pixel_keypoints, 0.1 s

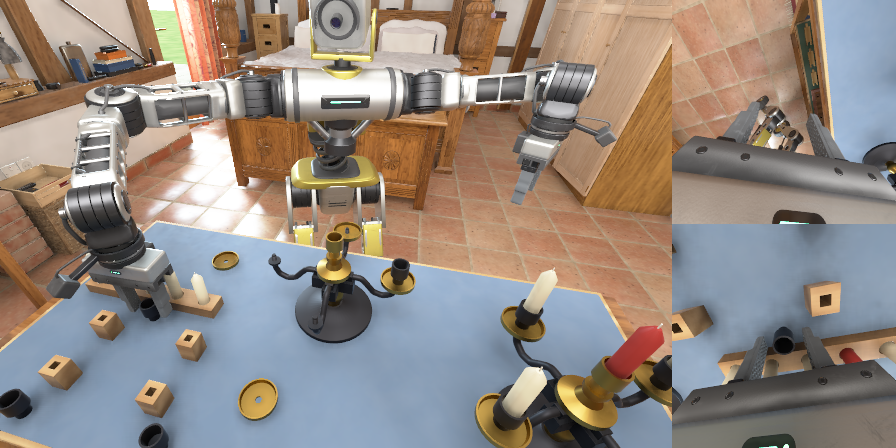R -329 145 553, -2 81 59, -98 -12 14, 50. L 391 -69 653, -1 81 59, -67 43 -60, 67. Base. Camera 488, 1 -81 -59

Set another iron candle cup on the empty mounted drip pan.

R288545501322623505306619495 L709365500 B500500500
